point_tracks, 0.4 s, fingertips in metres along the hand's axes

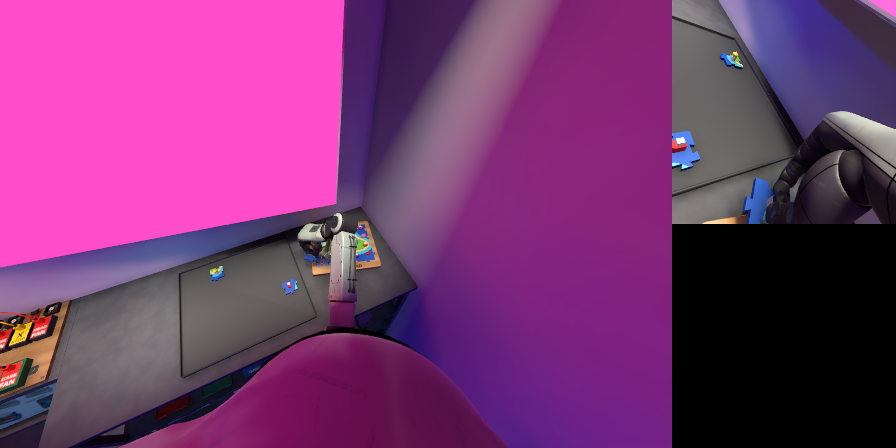R -102 110 926, -4 62 78, -88 -40 27, 2, tips 19 40 148, 22 67 150, 8 54 76, -13 51 67. Base. Head 9 50. Camera 868, 0 -65 -76
0: (308.4, 232.7, 0.832)
1: (312.1, 251.5, 0.923)
2: (307.5, 249.2, 0.929)
3 thumb: (0.019, 0.040, 0.148)
4 index: (0.022, 0.067, 0.150)
5 middle: (0.008, 0.054, 0.076)
6 ring: (-0.013, 0.051, 0.067)
base: (0.000, 0.000, 0.000)
head: (0.150, 0.868)

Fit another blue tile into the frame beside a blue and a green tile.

0: (331.5, 232.8, 0.845)
1: (333.0, 250.9, 0.937)
2: (328.1, 250.1, 0.939)
3 thumb: (0.022, 0.051, 0.145)
4 index: (0.024, 0.056, 0.147)
5 middle: (0.008, 0.053, 0.076)
6 ring: (-0.013, 0.051, 0.068)
base: (0.000, 0.000, -0.001)
